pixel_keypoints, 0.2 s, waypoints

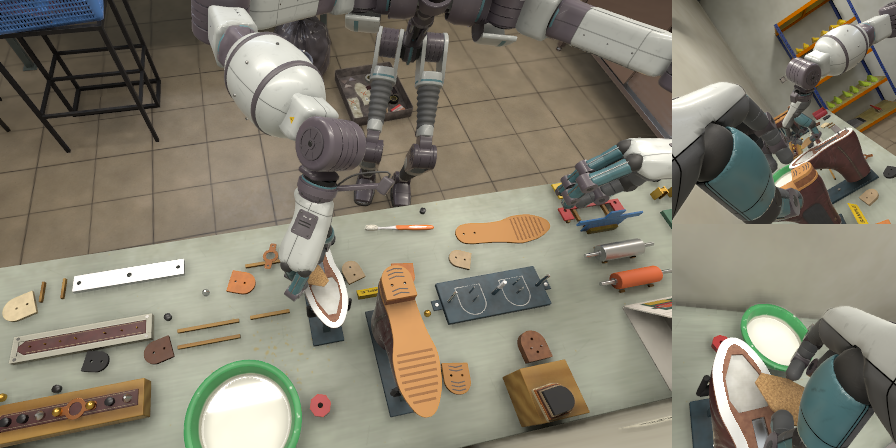R -50 90 745, -3 52 85, -46 75 -48, 23, tips 24 28 133, 25 88 136, 9 55 79. L 393 -47 653, -56 46 69, 82 20 54, 30, tips 22 -32 153, 30 -83 155, 6 -83 155. Base. Camera 909, 3 -51 -86

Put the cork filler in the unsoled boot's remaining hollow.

R477532497482571492473586503t500504499i501495498m500500500 L821392500748461502731449498t500500500m500500500 B500500500
